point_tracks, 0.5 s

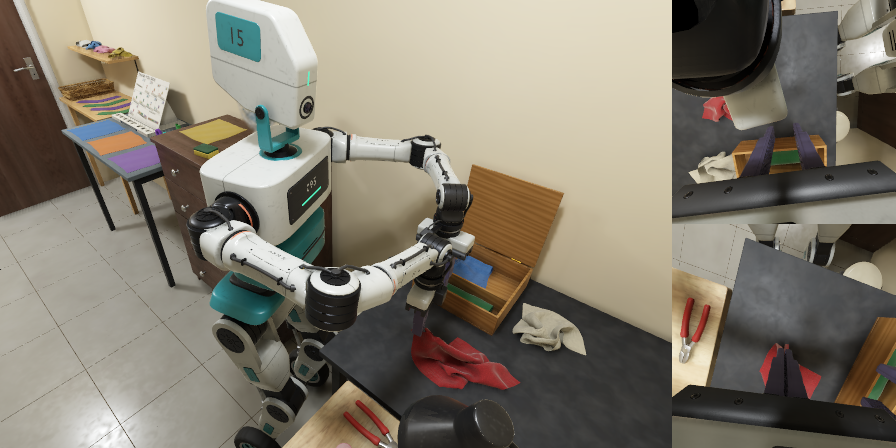R 210 267 967, -1 82 57, 52 -49 70, 2. L 265 150 1006, 0 82 58, -78 -36 51, 35. Base. Camera 883, 0 -82 -58
0: (423.9, 294.4, 0.898)
1: (415.6, 330.8, 0.959)
2: (418.8, 324.9, 0.974)
10: (442.2, 244.1, 0.937)
11: (425.6, 275.1, 1.020)
12: (444.5, 284.1, 0.992)
base: (0.000, 0.000, 0.000)

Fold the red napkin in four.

0: (416.7, 309.3, 0.890)
1: (409.5, 344.9, 0.951)
2: (411.6, 339.0, 0.966)
10: (459.4, 256.7, 0.942)
11: (441.9, 286.2, 1.026)
12: (460.4, 296.4, 0.996)
